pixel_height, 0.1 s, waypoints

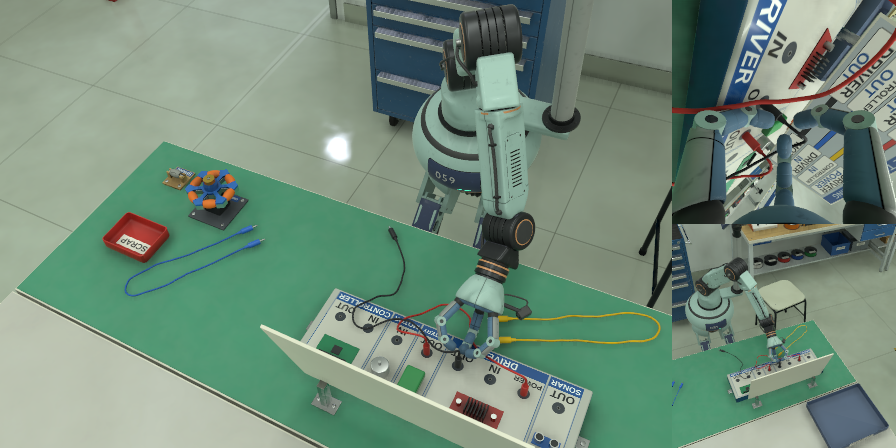R 128 1106 630, -42 54 -73, -26 -84 -48, 24, tips 0 -20 133, 17 10 133, -17 10 133. Base. Camera 1191, -7 75 66, 100 9 0

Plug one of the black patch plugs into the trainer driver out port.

R458356082500500500501t500500500i501500500m499500499 B500500500
